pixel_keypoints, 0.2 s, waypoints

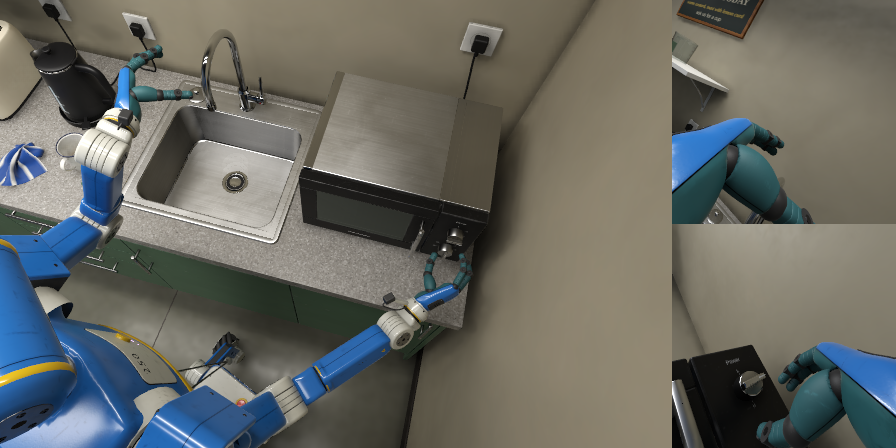R 280 86 1090, 25 -88 41, 89 4 -45, 54, tips 15 12 124, 21 81 125, 4 81 125. L -336 -308 890, 75 -46 47, 58 80 -14, 96, tips 15 12 123, 21 -106 124, 4 -106 125. Base. Camera 1170, 2 -43 -90

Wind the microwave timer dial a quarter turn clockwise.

R601618532592548527624556535t500500500i500500500m500500500 L278302501 B500500500
